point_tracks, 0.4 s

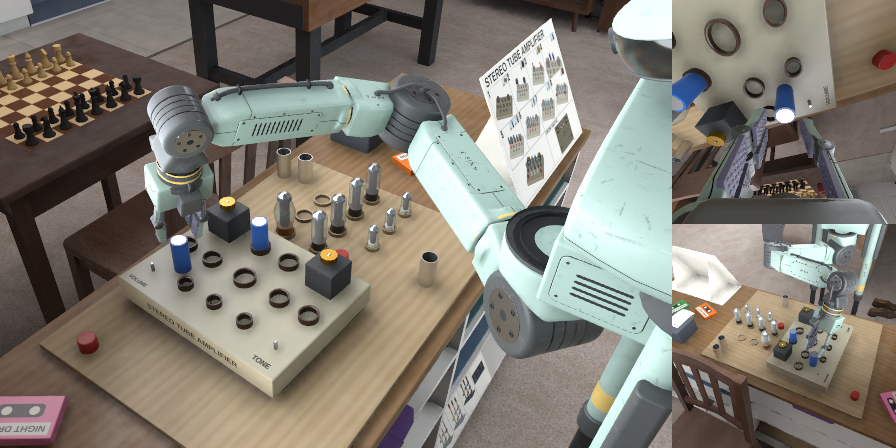R -251 4 983, -22 55 81, -84 31 -44, 41. Base. Camera 785, 4 -78 -62
0: (178.2, 180.4, 0.886)
1: (195.0, 219.9, 0.996)
2: (158.4, 231.9, 0.970)
base: (0.000, 0.000, 0.000)

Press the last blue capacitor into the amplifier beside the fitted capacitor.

0: (168.9, 164.9, 0.906)
1: (194.8, 220.1, 0.999)
2: (158.4, 232.1, 0.971)
